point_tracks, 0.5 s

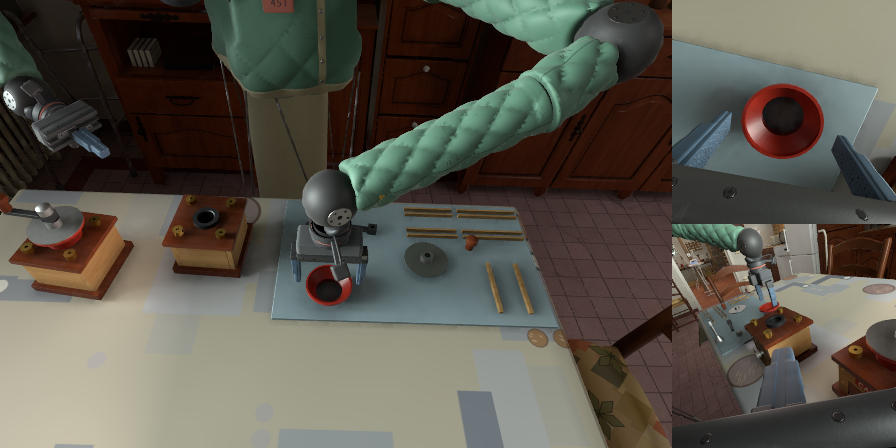R -475 -149 817, 81 56 -16, -54 62 -57, 0. L -14 99 771, -3 66 75, -100 -4 -1, 106. Base. Camera 716, 3 -66 -75
0: (58.9, 118.4, 0.836)
1: (104.7, 146.8, 0.822)
2: (96.0, 151.9, 0.811)
10: (329.0, 234.6, 0.681)
11: (294.8, 273.5, 0.770)
12: (360.6, 276.0, 0.771)
base: (0.000, 0.000, 0.000)

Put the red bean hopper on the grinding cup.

0: (58.9, 118.6, 0.836)
1: (104.7, 147.0, 0.822)
2: (96.0, 152.1, 0.811)
10: (329.8, 244.2, 0.700)
11: (296.4, 281.0, 0.790)
12: (360.6, 283.5, 0.790)
